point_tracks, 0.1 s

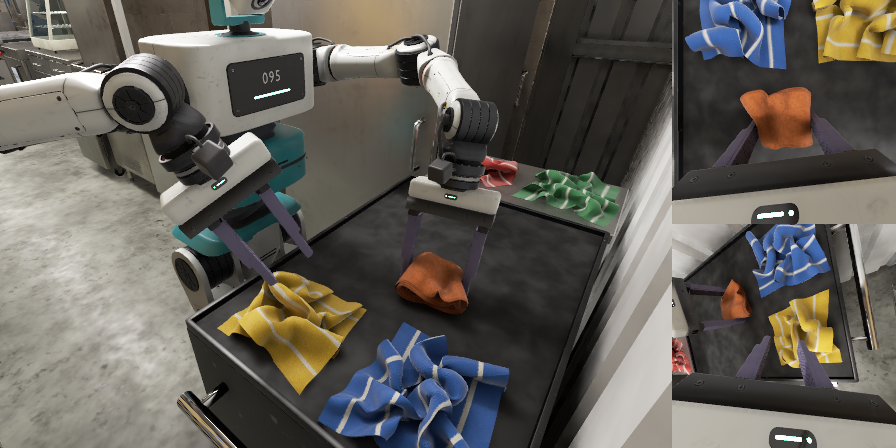R -69 50 508, 45 68 58, -78 61 -12, 50. L 162 97 615, -12 94 32, -88 -25 40, 86. Base. Camera 1382, 0 -85 -53
0: (231.3, 196.2, 0.439)
1: (304.9, 243.8, 0.512)
2: (263.9, 275.9, 0.504)
10: (448.3, 212.8, 0.577)
11: (402.1, 271.9, 0.636)
12: (465.3, 291.9, 0.593)
base: (0.000, 0.000, 0.000)

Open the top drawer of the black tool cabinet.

0: (231.3, 196.2, 0.439)
1: (304.8, 243.8, 0.512)
2: (263.9, 275.9, 0.504)
10: (447.2, 212.4, 0.578)
11: (403.9, 272.3, 0.635)
12: (460.9, 290.4, 0.597)
